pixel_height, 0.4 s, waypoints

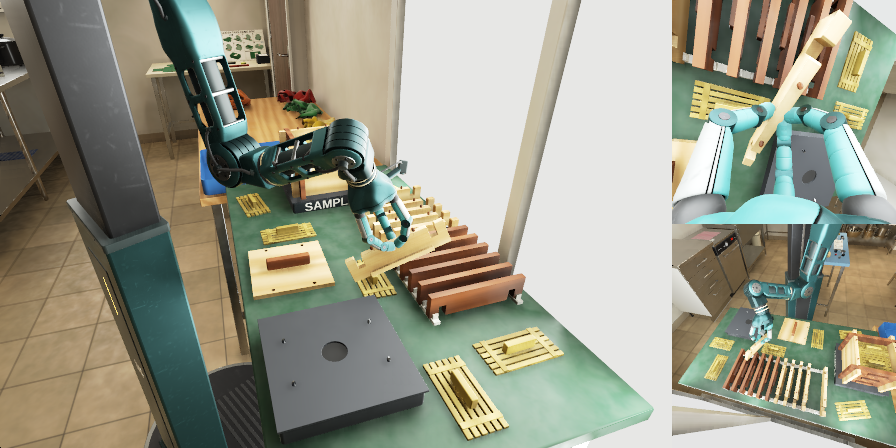R 104 434 667, 42 90 -11, 5 -15 -99, 8, tips 0 -20 152, 7 4 148, -7 4 148. Base. Camera 562, -1 50 86, 100 2 0

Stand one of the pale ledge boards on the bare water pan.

R388273128530578522492t500528484i486492490m514492490 B500500500
